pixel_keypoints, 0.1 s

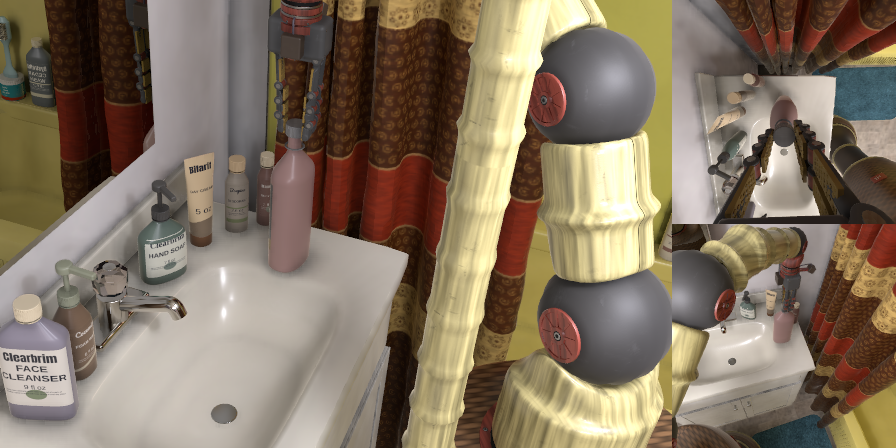R -65 -168 1344, -7 82 56, 96 22 -20, 31. Camera 901, 8 -83 -56

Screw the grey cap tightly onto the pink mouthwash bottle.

R463248503448348502470355503
